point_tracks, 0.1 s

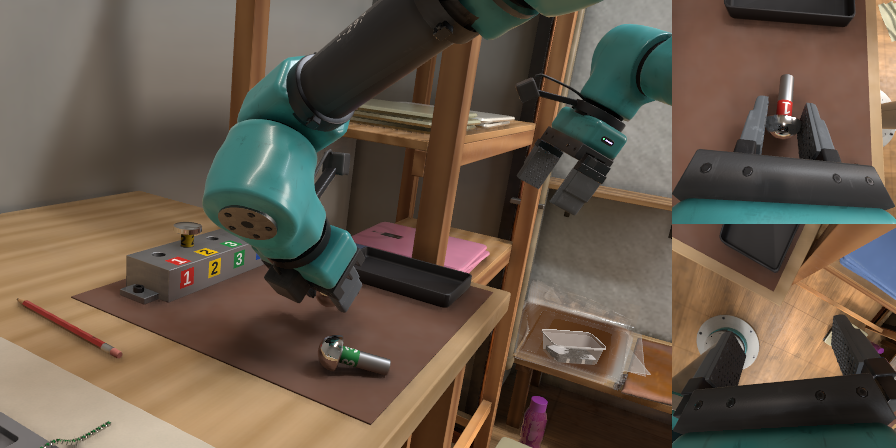R 288 -49 780, -48 83 29, -12 -38 92, 94. L -5 68 637, 31 54 78, 80 30 -52, 34. Camera 281, 11 -96 -26
0: (602.1, 108.4, 0.745)
1: (568.3, 201.6, 0.728)
2: (529.8, 173.9, 0.832)
10: (289.5, 227.2, 0.543)
11: (350.1, 293.4, 0.623)
12: (311.3, 276.3, 0.651)

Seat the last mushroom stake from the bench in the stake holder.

0: (601.9, 108.4, 0.745)
1: (568.2, 201.6, 0.728)
2: (529.7, 174.0, 0.832)
10: (285.8, 204.3, 0.548)
11: (329.5, 277.0, 0.631)
12: (316.8, 269.2, 0.643)
